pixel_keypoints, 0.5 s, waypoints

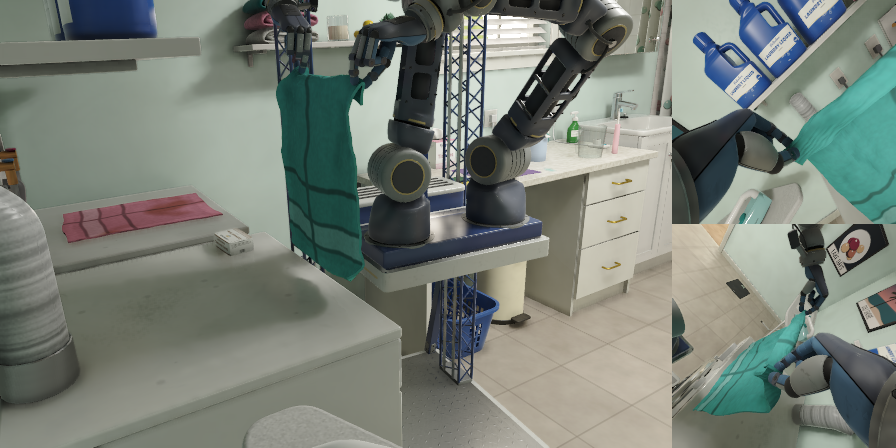R -70 -301 999, 0 96 29, 42 26 -87, 0, tips 13 33 103, 13 48 105, 6 38 53, -8 36 47. L 39 -221 804, -39 89 24, 81 21 55, 0, tips 13 -33 103, 13 -49 104, 5 -37 53, -9 -36 47. Camera 427, -5 -95 -31

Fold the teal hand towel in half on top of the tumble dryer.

R461165500t500506498i501492497m500499501r500499500 L556171500530290501518281498t500495498i501506498m500500500r500501500
